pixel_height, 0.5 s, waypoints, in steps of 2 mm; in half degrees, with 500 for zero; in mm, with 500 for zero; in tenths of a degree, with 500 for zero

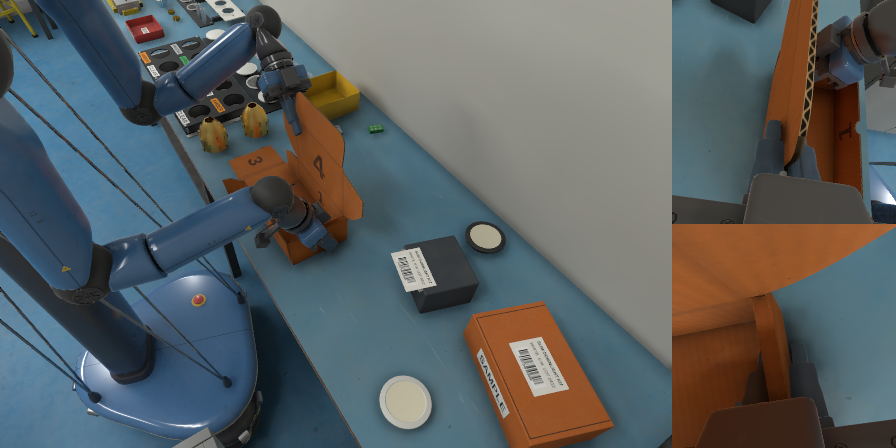R -16 754 573, 42 88 24, 51 0 -86, 14. L -73 587 746, 34 67 -66, -86 -7 -51, 7. Base. Camera 1578, 0 77 64, 100 0 0

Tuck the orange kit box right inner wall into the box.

R328240411501500498490 L293111506498499502527 B500500500
